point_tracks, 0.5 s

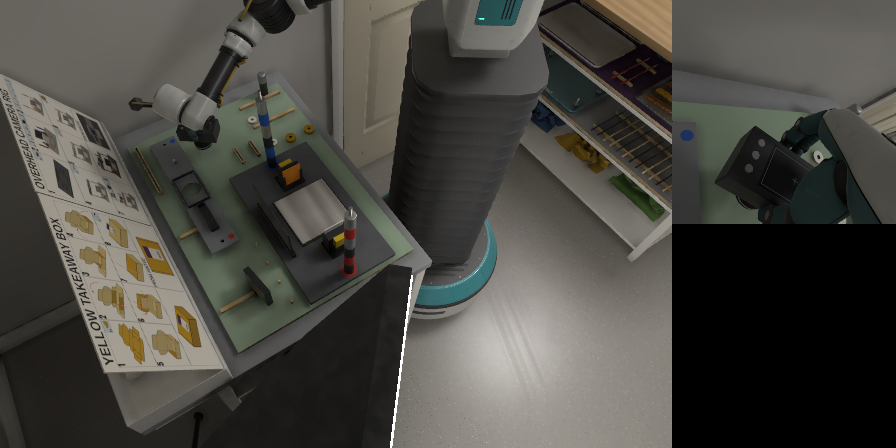R -377 -263 1381, 2 52 85, 8 -85 52, 50, tips 15 15 125, 23 79 125, 6 79 125, -10 42 56, -22 42 51. Base. Camera 1948, -1 -53 -85
0: (184.6, 93.9, 1.279)
1: (193.7, 136.2, 1.363)
2: (199.4, 117.0, 1.399)
3: (0.015, 0.015, 0.125)
4: (0.023, 0.079, 0.125)
5: (0.006, 0.079, 0.125)
6: (-0.010, 0.042, 0.056)
7: (-0.022, 0.042, 0.051)
base: (0.000, 0.000, 0.000)

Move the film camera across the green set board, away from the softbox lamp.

0: (190.2, 89.9, 1.309)
1: (197.9, 129.4, 1.397)
2: (204.9, 114.9, 1.425)
3: (0.018, 0.051, 0.114)
4: (0.022, 0.060, 0.121)
5: (0.006, 0.061, 0.120)
6: (-0.011, 0.042, 0.057)
7: (-0.021, 0.041, 0.052)
base: (0.000, 0.000, 0.001)
